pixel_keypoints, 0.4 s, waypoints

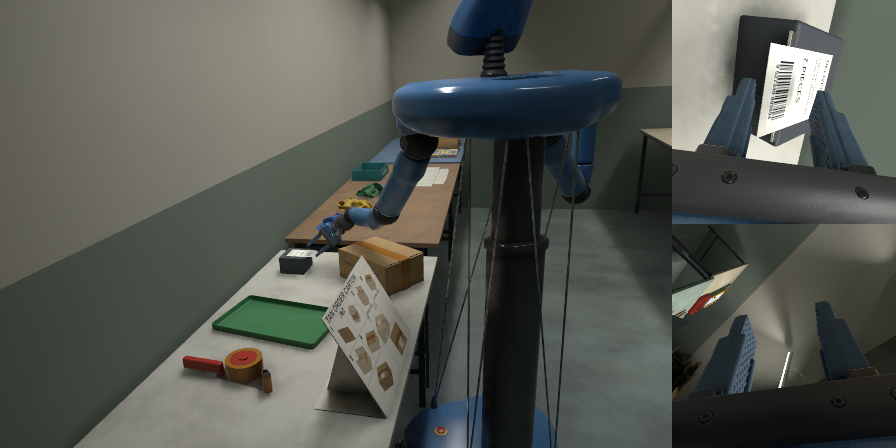R 957 -457 1994, 31 -11 94, -79 -58 19, 50. L -95 108 2166, -75 64 16, -66 -75 -6, 46. Base. Camera 850, -7 -95 -30

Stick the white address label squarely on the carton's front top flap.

R744321500 L497510500474533501478540500 B500500500
